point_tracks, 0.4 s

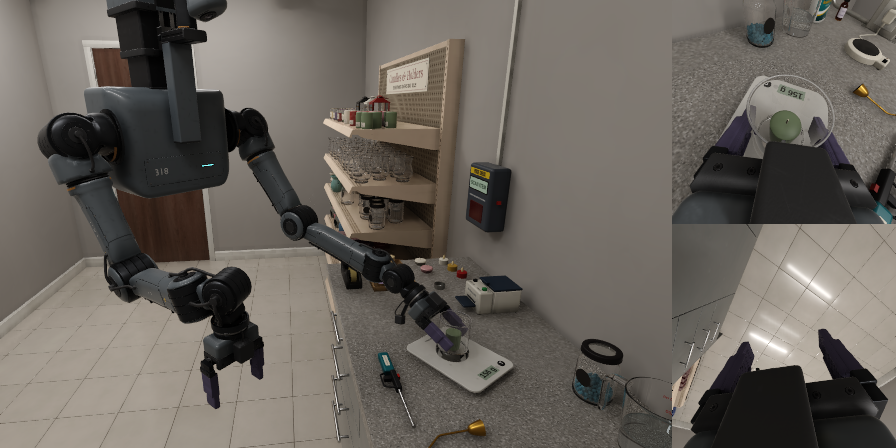R -198 319 772, 0 95 30, -64 23 -74, 94. L 304 288 992, 63 66 -41, -68 22 -70, 79. Base. Camera 598, 0 -95 -30
0: (230.3, 331.2, 0.736)
1: (257.8, 369.3, 0.814)
2: (210.2, 400.2, 0.730)
10: (420.3, 301.0, 1.041)
11: (444.7, 344.5, 0.958)
12: (462.9, 328.1, 1.027)
base: (0.000, 0.000, 0.000)

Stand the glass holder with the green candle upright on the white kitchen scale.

0: (230.4, 331.1, 0.736)
1: (257.9, 369.3, 0.813)
2: (210.4, 400.2, 0.730)
10: (420.3, 301.0, 1.041)
11: (443.2, 345.8, 0.952)
12: (464.2, 327.0, 1.032)
